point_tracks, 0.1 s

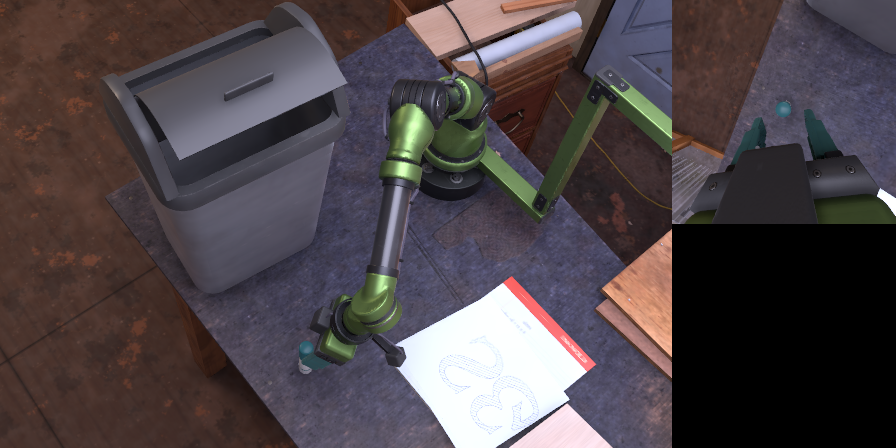R -30 199 1299, -40 37 84, 30 -81 50, 56. Camera 1344, 4 -51 -86
0: (347.0, 324.6, 1.199)
1: (309.9, 364.4, 1.280)
2: (324.2, 323.3, 1.318)

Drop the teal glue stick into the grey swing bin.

0: (340.5, 328.8, 1.218)
1: (304.5, 367.7, 1.300)
2: (318.7, 327.1, 1.338)
